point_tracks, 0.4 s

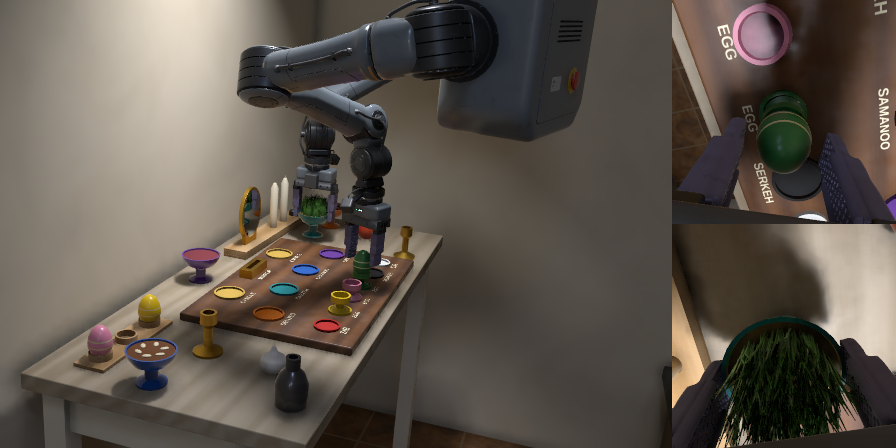R -57 -26 1965, -7 95 30, 95 16 -28, 83. L 58 69 1634, -7 95 30, -76 -24 61, 57. Base. Camera 634, 7 -95 -30
0: (315.9, 167.7, 1.930)
1: (294.6, 209.8, 1.980)
2: (331.8, 215.9, 1.951)
10: (366.4, 201.4, 1.599)
11: (348.2, 250.1, 1.658)
12: (376.0, 259.8, 1.611)
base: (0.000, 0.000, 0.000)

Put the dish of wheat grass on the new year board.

0: (312.7, 157.6, 1.851)
1: (291.5, 201.9, 1.900)
2: (328.5, 207.7, 1.873)
10: (364.7, 176.7, 1.563)
11: (344.9, 227.0, 1.624)
12: (375.8, 237.0, 1.573)
